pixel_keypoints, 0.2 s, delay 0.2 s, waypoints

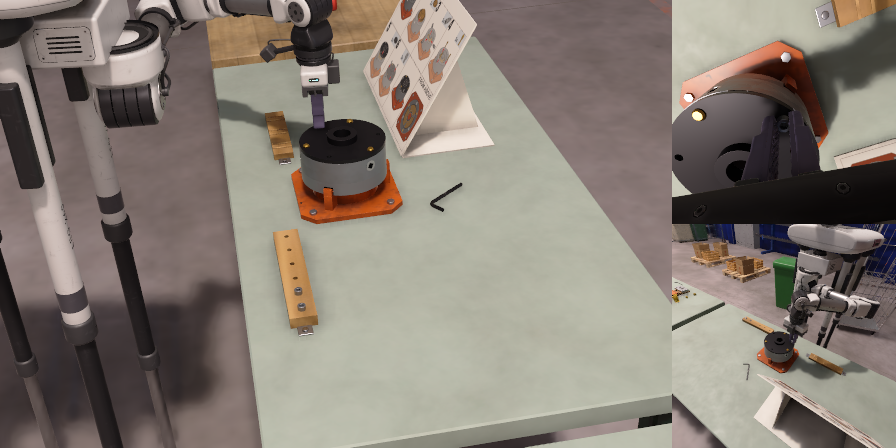R -32 -197 1848, 7 83 55, -1 -55 83, 11. Base. Camera 976, -6 -83 -55

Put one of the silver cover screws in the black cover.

R477256501481350499483337502 B499500500
